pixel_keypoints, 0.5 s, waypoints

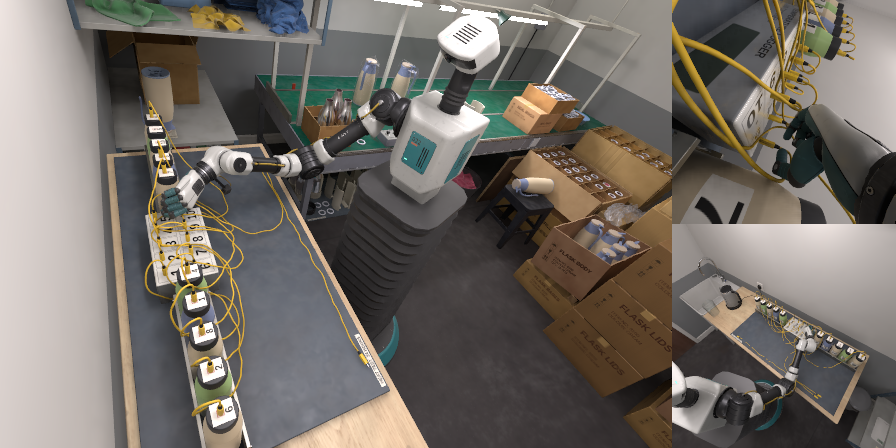R -496 -45 957, -93 35 -7, 31 70 -65, 7, tips 18 31 107, 18 62 108, 6 44 74, -10 40 66, -21 39 60. Base. Camera 870, 21 -70 -68

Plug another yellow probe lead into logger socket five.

R359452491318471489318478494t500501500i500499500m500500500r500500499l500500500 B500500500
